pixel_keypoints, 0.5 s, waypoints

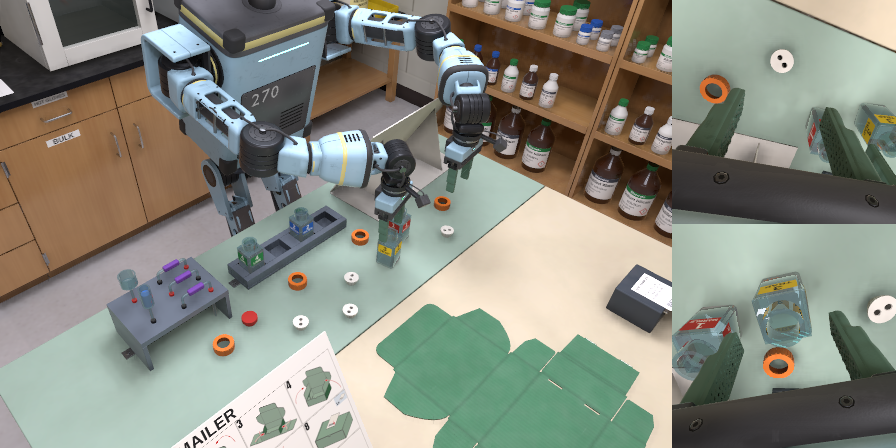R 139 9 1414, -1 76 65, -52 55 -65, 74. L 315 -112 1446, -2 76 65, -62 50 -60, 65. Base. Camera 1044, 2 -76 -65

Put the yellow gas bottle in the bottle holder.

R556469521561508519544539520 L628375500
